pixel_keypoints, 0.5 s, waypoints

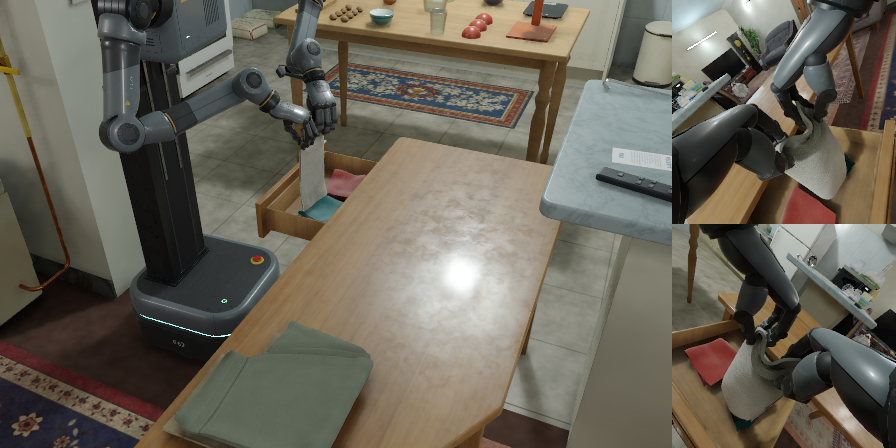R -95 -233 1764, 14 78 61, 98 -5 -17, 2, tips 18 41 122, 25 59 125, 6 62 125, -13 54 121. L -50 -270 1812, 1 90 44, -44 -39 81, 4, tips 17 -37 123, 24 -58 124, 6 -58 124, -13 -53 121. Base. Camera 1657, -1 -82 -57

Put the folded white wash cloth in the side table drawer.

R480369508489426503494425503t503526487i498481492m500489495r500499500 L503347507506407501508409504t501486495i499508497m500503498r500500500 B500500500
